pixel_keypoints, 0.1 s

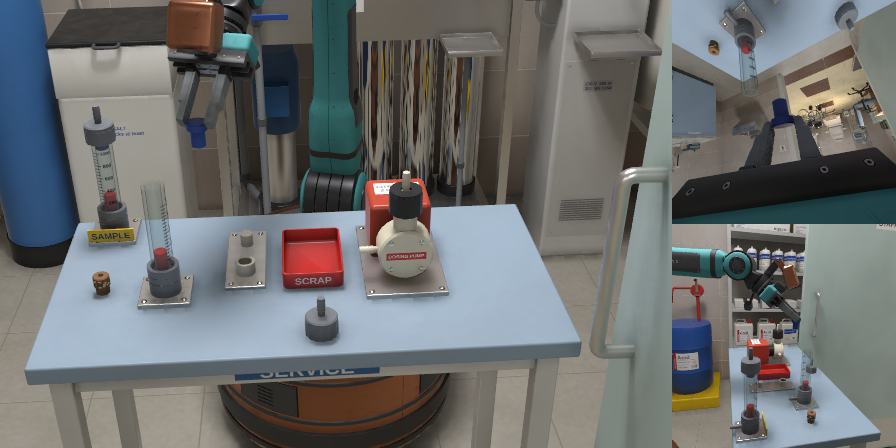R -186 -143 1211, -19 93 -32, 97 12 -23, 29. Camera 1610, -2 -86 -50

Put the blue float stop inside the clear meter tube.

R345249492305361493333367492
